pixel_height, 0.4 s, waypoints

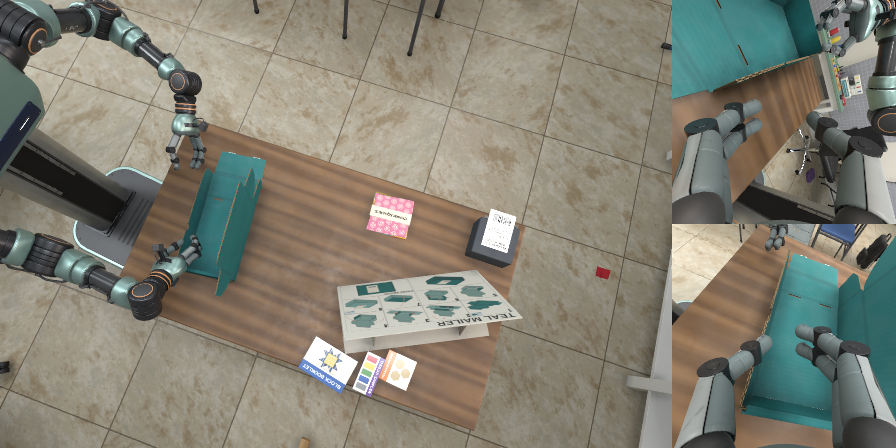R -426 1221 252, 14 66 74, 97 -24 3, 25, tips 0 -22 145, 12 20 146, -12 21 146. L -457 1245 499, -7 46 -89, -51 -78 -36, 50, tips 0 34 146, 12 -33 147, -12 -33 147. Base. Camera 1327, 0 97 24, 100 1 0

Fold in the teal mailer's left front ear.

R180227098526516520501t500501500i500500500m500500500 L187173067504497502499t500500500i500500500m500500500 B500500500
